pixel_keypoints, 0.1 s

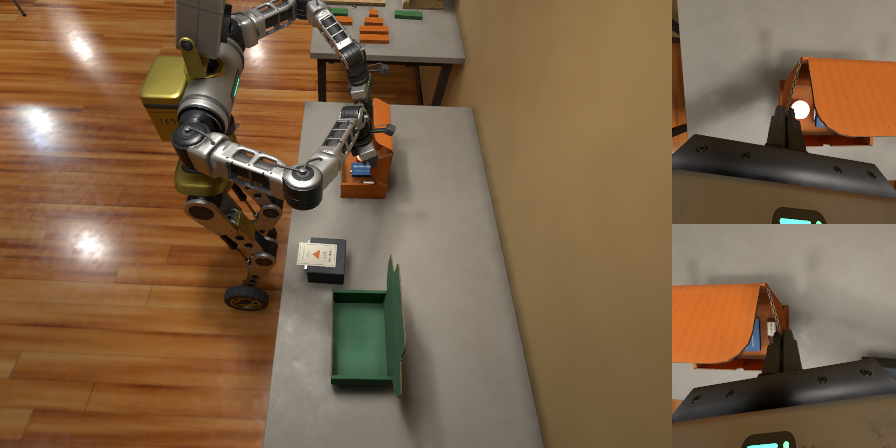R 116 -189 1225, 34 45 83, 19 83 -53, 2. L 117 -391 1354, 34 57 75, -21 82 -53, 2. Base. Camera 1117, 1 -54 -84

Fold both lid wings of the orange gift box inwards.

R521364515534398511534409506 L520294493531336498531333494
